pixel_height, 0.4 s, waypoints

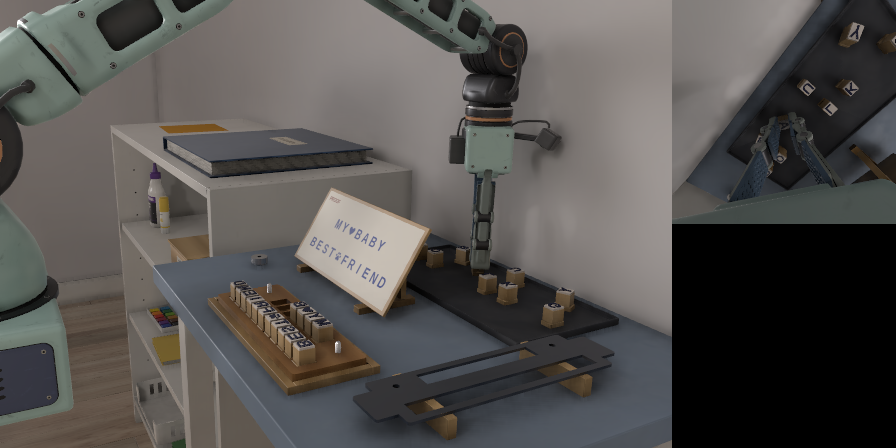R 208 295 930, 0 100 0, -13 0 -99, 17. Base. Camera 333, 0 26 96, 100 0 0

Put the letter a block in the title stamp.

R478221082500487500492 B500500500
